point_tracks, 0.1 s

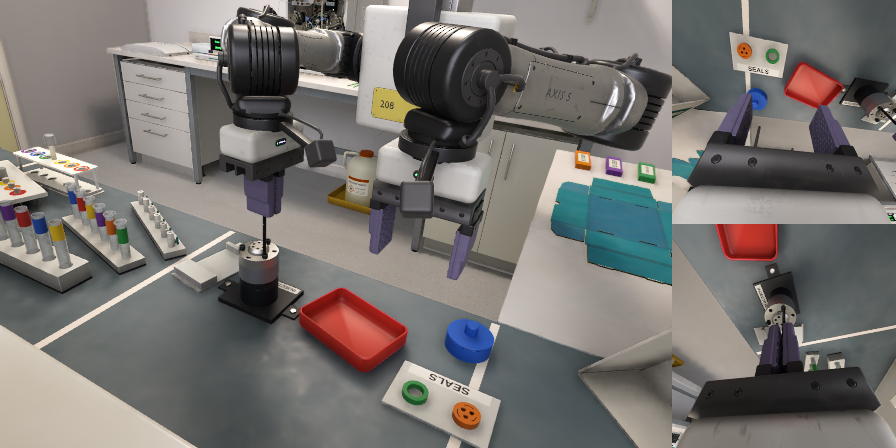R -93 -27 574, -7 89 46, -56 35 -75, 3. L 85 25 455, -7 89 45, -87 -27 41, 72. Base. Camera 414, 6 -89 -46
0: (262.1, 108.0, 0.519)
1: (269.0, 199.1, 0.582)
2: (256.6, 204.8, 0.565)
10: (438.3, 131.6, 0.401)
11: (377.0, 234.4, 0.474)
12: (462.4, 261.0, 0.437)
base: (0.000, 0.000, 0.000)

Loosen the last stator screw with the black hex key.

0: (262.9, 109.8, 0.520)
1: (268.8, 200.9, 0.582)
2: (258.3, 205.8, 0.567)
10: (438.3, 131.8, 0.401)
11: (377.1, 234.5, 0.474)
12: (462.5, 261.1, 0.437)
